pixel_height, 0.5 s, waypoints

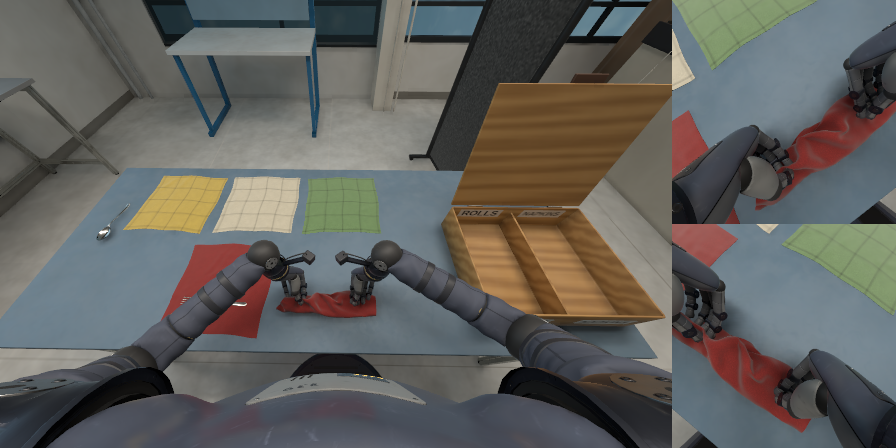R 55 679 205, -18 76 -63, -14 62 78, 0, tips 14 43 124, 21 51 126, 3 48 126, -13 48 122, -27 50 110. L -105 678 206, 18 76 -63, -14 -61 -78, 0, tips 16 -42 123, 21 -57 125, 4 -56 124, -12 -57 121, -27 -54 109. Base. Head 0 54. Camera 715, 0 81 58, 100 0 0

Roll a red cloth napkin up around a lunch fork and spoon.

R353298032483496497500t502510496i499492497m501496498r500499500l500499500 L300297033482504502500t500495498i500503499m500502499l500500500 B500500500 E500500
